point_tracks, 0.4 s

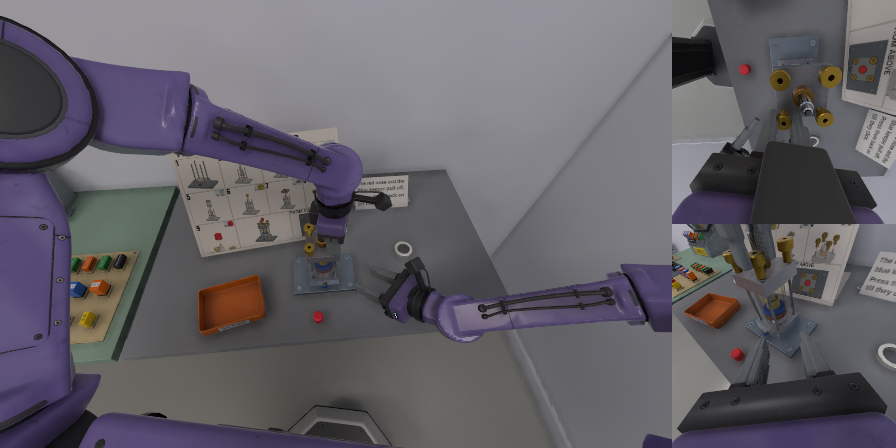R 74 129 643, -68 -17 71, 65 -60 47, 44. L -2 44 606, 0 62 78, 16 -77 61, 21. Base. Head 6 51. Camera 681, 0 -62 -78
0: (413.4, 298.6, 0.558)
1: (358.9, 289.5, 0.628)
2: (375.4, 270.0, 0.658)
10: (333.6, 205.9, 0.512)
11: (335.6, 235.6, 0.618)
12: (332.4, 251.3, 0.593)
base: (0.000, 0.000, 0.000)
head: (0.102, 0.899)

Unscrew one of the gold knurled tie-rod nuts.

0: (413.4, 298.9, 0.557)
1: (358.8, 289.7, 0.628)
2: (375.4, 270.2, 0.658)
10: (334.9, 206.6, 0.511)
11: (339.6, 234.1, 0.621)
12: (329.6, 254.2, 0.589)
